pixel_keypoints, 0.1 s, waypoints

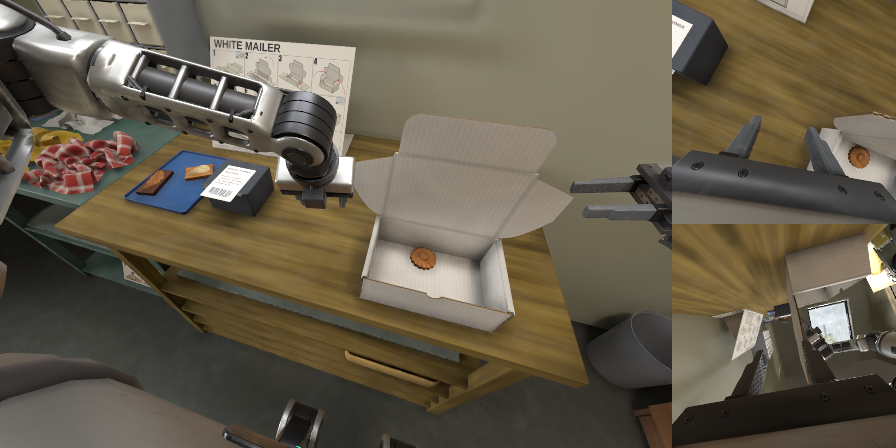R 408 -41 418, -94 -1 35, -25 72 -65, 50. L -24 -45 480, 5 27 96, 100 6 -7, 61. Base. Head 17 48. Camera 453, 0 -67 -74

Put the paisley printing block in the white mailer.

R851459500 L436397566473446554432445546 B500500500 E497498
